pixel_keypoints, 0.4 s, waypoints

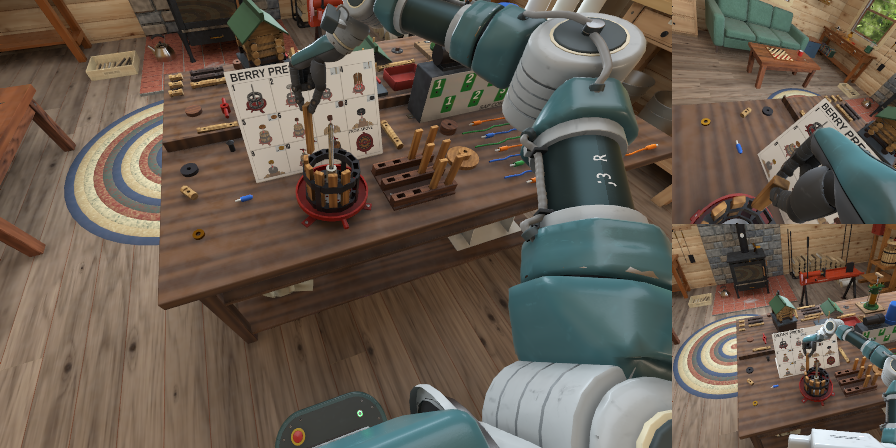R -63 -256 606, -11 74 67, -88 -38 28, 1, tips 15 35 124, 16 57 126, 7 45 63, -10 43 56, -22 42 50. Base. Camera 629, 0 -58 -82

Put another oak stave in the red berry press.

R471237517471333516465330512t501512496i502488496m500500500r501500500l501499500 B500500500
